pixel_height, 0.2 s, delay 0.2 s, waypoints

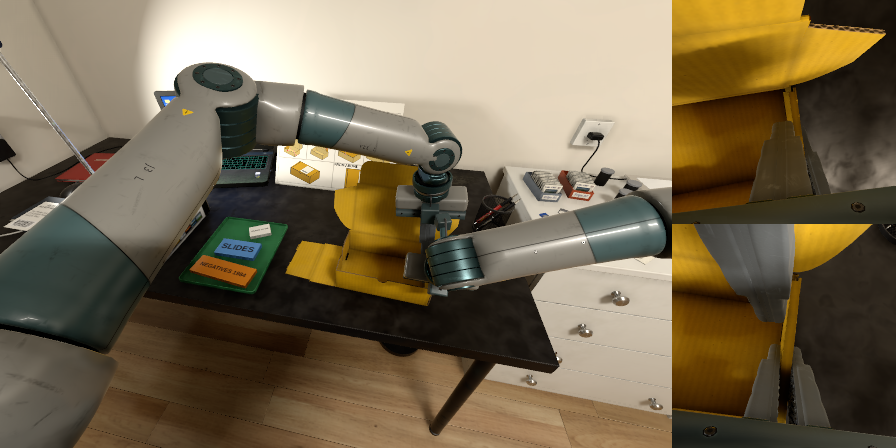R 218 532 431, 16 82 55, 97 -2 -25, 9. L 206 467 463, 15 99 6, 96 -14 -25, 0. Base. Head 12 40. Camera 559, 0 65 76, 100 0 0

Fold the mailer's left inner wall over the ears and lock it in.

R427279019500500500491 L364237107496500512501 B500500500 E500500
